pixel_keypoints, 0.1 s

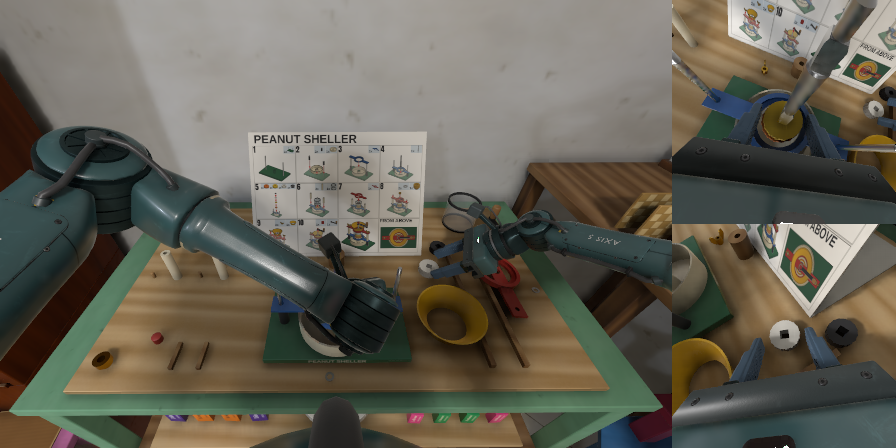R 238 91 671, -66 38 65, 36 -60 72, 57. L 3 119 519, -13 9 99, 98 -12 14, 60. Base. Head 0 40. Camera 549, 0 -77 -64

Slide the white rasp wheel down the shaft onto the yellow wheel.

R645536518593576521597544512 B500500500 E500500
